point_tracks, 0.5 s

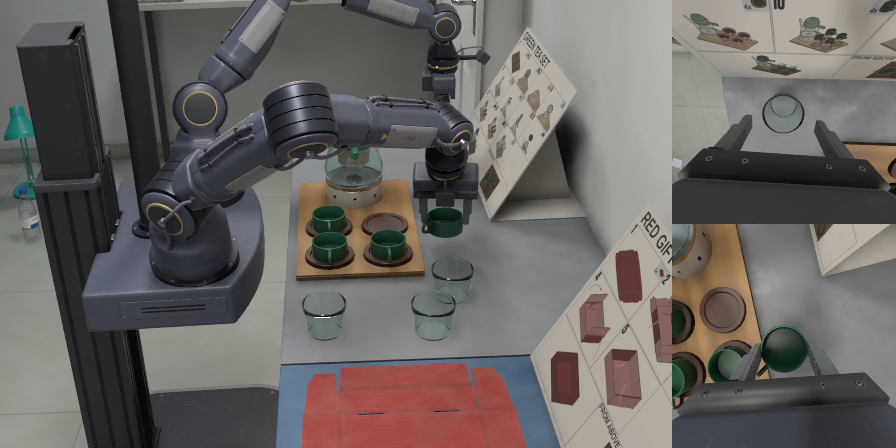R 198 -14 1668, 8 63 77, 99 2 -12, 64. L 234 -226 2031, 4 88 48, -3 48 -88, 90. Base. Camera 871, -3 -88 -48
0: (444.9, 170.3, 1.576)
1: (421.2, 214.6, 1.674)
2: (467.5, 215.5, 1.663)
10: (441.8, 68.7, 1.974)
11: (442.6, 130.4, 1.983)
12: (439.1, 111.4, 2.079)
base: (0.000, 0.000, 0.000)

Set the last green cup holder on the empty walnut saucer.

0: (415.4, 149.2, 1.642)
1: (384.1, 201.3, 1.711)
2: (415.2, 190.5, 1.746)
10: (441.7, 68.7, 1.974)
11: (442.6, 130.4, 1.983)
12: (439.1, 111.4, 2.079)
